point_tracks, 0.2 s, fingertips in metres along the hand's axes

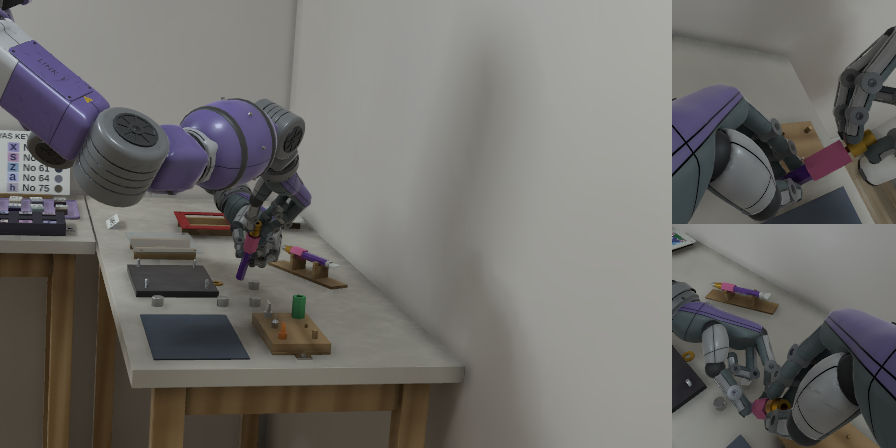R -120 1 1752, -50 73 46, 70 3 71, 9, tips 14 32 124, 23 54 125, 6 57 126, -10 43 56. L -141 49 1805, -20 60 -77, -94 -35 -4, 7, tips 15 -35 123, 25 -57 126, 7 -57 125, -10 -42 56. Base. Camera 528, 8 -98 -20
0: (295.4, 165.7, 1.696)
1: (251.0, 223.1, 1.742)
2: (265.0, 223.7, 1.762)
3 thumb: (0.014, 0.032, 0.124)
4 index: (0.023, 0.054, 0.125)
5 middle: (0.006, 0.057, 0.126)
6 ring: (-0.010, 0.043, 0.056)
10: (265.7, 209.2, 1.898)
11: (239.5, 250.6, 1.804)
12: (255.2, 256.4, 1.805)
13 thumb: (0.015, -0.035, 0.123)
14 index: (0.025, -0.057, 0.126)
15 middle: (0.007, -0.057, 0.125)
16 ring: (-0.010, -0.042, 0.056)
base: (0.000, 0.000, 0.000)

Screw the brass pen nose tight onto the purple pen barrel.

0: (298.6, 174.5, 1.686)
1: (252.5, 222.1, 1.748)
2: (263.6, 226.7, 1.757)
3 thumb: (0.015, 0.043, 0.121)
4 index: (0.023, 0.051, 0.123)
5 middle: (0.006, 0.049, 0.122)
6 ring: (-0.010, 0.042, 0.056)
10: (265.8, 209.2, 1.898)
11: (241.7, 251.2, 1.805)
12: (253.4, 255.5, 1.805)
13 thumb: (0.023, -0.079, 0.095)
14 index: (0.018, -0.032, 0.112)
15 middle: (0.004, -0.033, 0.110)
